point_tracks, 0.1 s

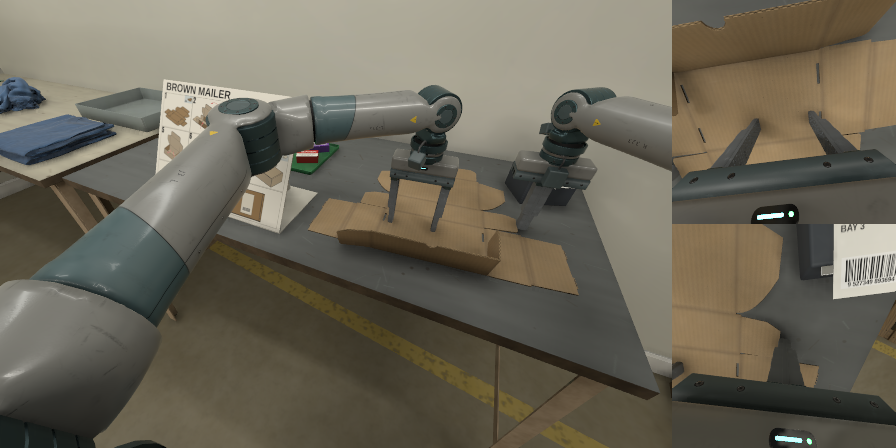R 440 -2 666, 1 78 63, 94 22 -28, 0. L 183 -8 678, 0 77 63, -94 -21 27, 90. Base. Head 20 39. Camera 437, 0 -78 -63
0: (545.4, 177.4, 0.590)
1: (517.1, 221.1, 0.669)
2: (526.6, 223.0, 0.663)
10: (420.6, 175.5, 0.602)
11: (388.5, 214.8, 0.693)
12: (434.8, 224.5, 0.664)
base: (0.000, 0.000, 0.000)
head: (0.357, 0.681)

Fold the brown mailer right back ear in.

0: (545.0, 166.2, 0.578)
1: (515.6, 211.9, 0.657)
2: (525.2, 213.7, 0.652)
10: (419.5, 180.3, 0.610)
11: (388.0, 218.8, 0.700)
12: (433.9, 228.4, 0.671)
